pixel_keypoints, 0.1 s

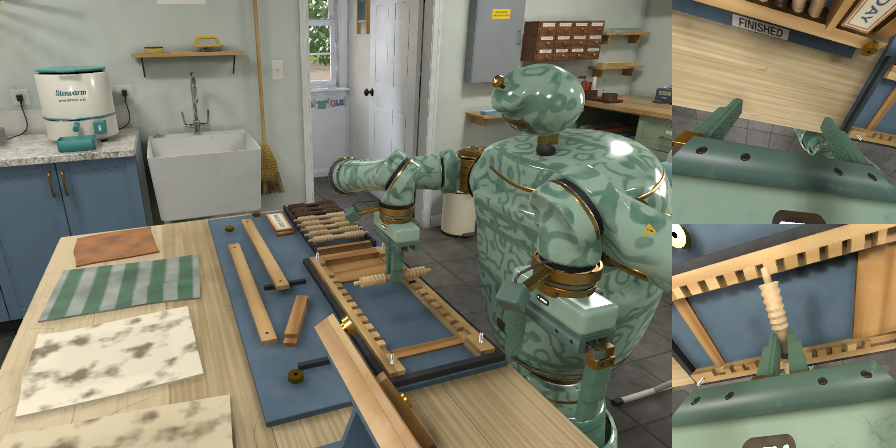R 116 102 987, 1 93 37, -33 -35 88, 11. L 249 178 581, 2 93 37, -33 -34 88, 110. Base. Camera 1420, -1 -93 -37

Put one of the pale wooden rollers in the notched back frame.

R569505450569595455565588446 L724588500673676500751778500 B500500500
